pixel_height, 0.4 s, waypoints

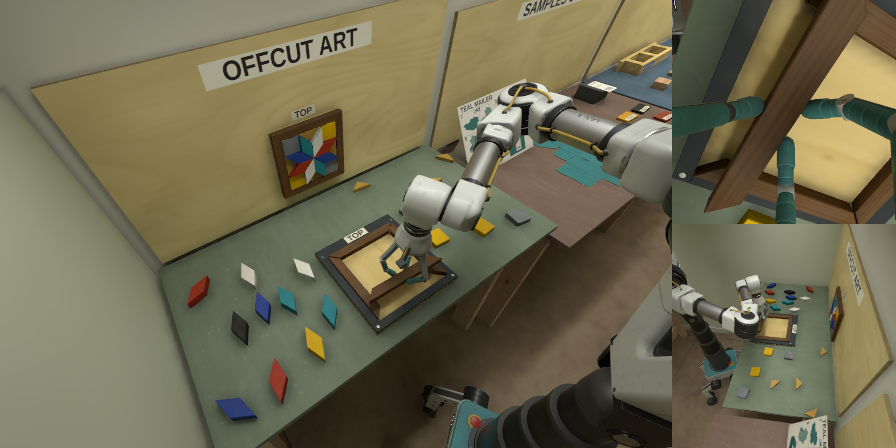R 143 707 475, -3 100 9, -52 -9 85, 32, tips 0 -25 199, 18 12 198, -18 12 199. Base. Camera 788, -4 73 68, 100 5 0

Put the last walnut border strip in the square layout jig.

R402273081500500500485t500504499i498498499m500498500 B466489522
